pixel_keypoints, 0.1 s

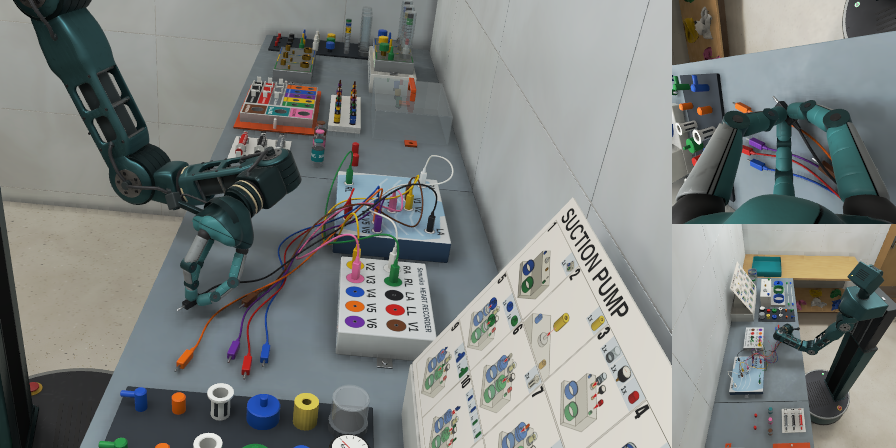R -221 109 1139, -41 91 -2, 44 22 87, 5, tips 0 -5 150, 12 7 151, -12 7 151. Base. Camera 705, 9 -87 -48

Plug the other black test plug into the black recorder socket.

R395484493364590497372592493t500504498i482492489m517492490 B500500500
